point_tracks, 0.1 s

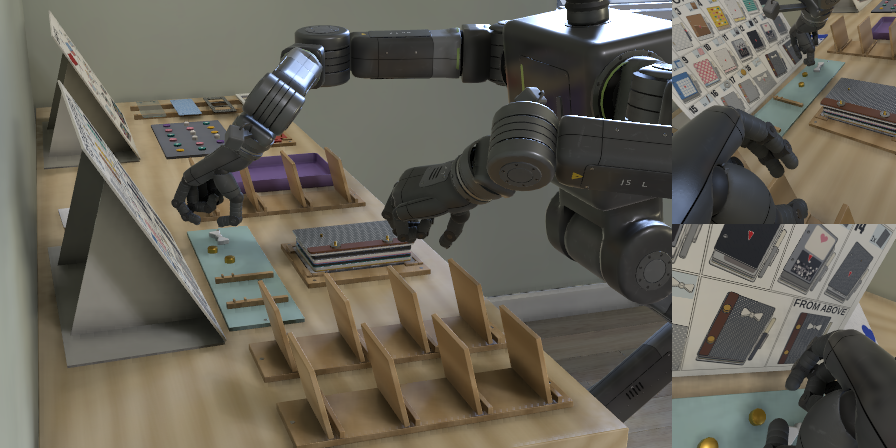R -192 5 1483, 1 94 33, -95 -10 30, 16, tips 17 25 106, 17 68 108, 7 44 74, -10 40 66, -21 39 60. L 113 11 1176, 6 66 75, 91 27 -31, 26, tips 15 -26 124, 24 -67 125, 6 -68 125, -10 -41 66, -21 -39 59. Base. Camera 531, 0 -94 -33
0: (205.1, 150.5, 1.443)
1: (219.8, 227.6, 1.478)
2: (198.6, 225.3, 1.488)
3: (0.017, 0.025, 0.106)
4: (0.017, 0.068, 0.108)
5: (0.007, 0.044, 0.074)
6: (-0.010, 0.040, 0.066)
7: (-0.021, 0.039, 0.060)
10: (429.7, 162.2, 1.086)
11: (446.3, 237.5, 1.168)
12: (410.4, 227.2, 1.183)
13: (0.015, -0.026, 0.124)
14: (0.024, -0.067, 0.125)
15: (0.006, -0.068, 0.125)
16: (-0.010, -0.041, 0.066)
17: (-0.021, -0.039, 0.059)
base: (0.000, 0.000, 0.000)

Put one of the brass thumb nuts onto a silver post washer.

0: (206.6, 158.2, 1.447)
1: (220.7, 235.1, 1.481)
2: (199.4, 232.6, 1.492)
6: (-0.010, 0.041, 0.065)
7: (-0.021, 0.040, 0.060)
10: (429.9, 162.0, 1.086)
11: (446.4, 237.3, 1.168)
12: (410.7, 227.0, 1.183)
14: (0.024, -0.067, 0.126)
16: (-0.010, -0.041, 0.065)
17: (-0.022, -0.040, 0.059)
